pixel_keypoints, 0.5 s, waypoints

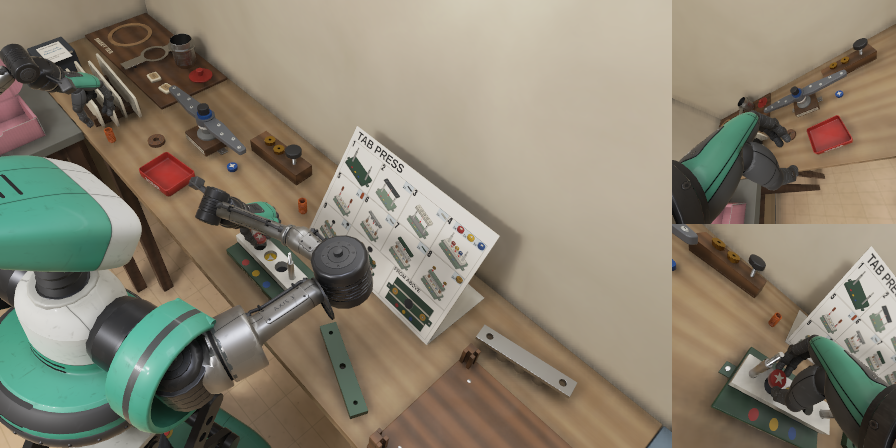R -177 27 1263, -1 64 77, 75 -50 42, 22, tips 15 25 124, 24 64 125, 6 61 125, -10 43 56, -22 41 51. L -564 -257 1269, -1 64 77, -52 65 -55, 37, tips 15 -20 124, 24 -73 126, 7 -73 126, -10 -40 66, -22 -39 60. Base. Camera 1064, 0 -64 -77

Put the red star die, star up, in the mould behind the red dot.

R419470502419526504429516499t501510498i499493498m500497499r500500500l500500500 L245273500253348498273327502t500500500i500500500m500499500r500500499l500500500 B500500500
